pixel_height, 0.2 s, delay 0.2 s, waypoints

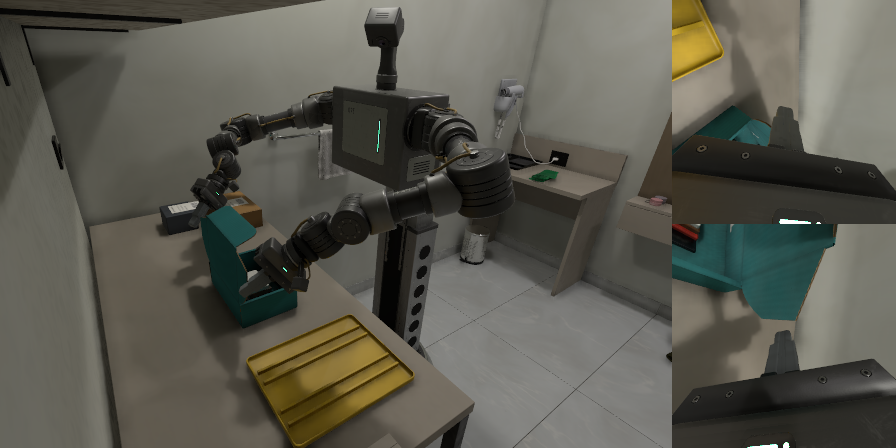R -404 464 959, -34 62 -71, -26 -79 -56, 0. L -181 466 639, -79 61 -7, -61 -79 -5, 0. Base. Camera 633, 1 43 90, 100 -2 0

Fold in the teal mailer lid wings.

R209226164500500500500 L252276167500500500500 B500500500
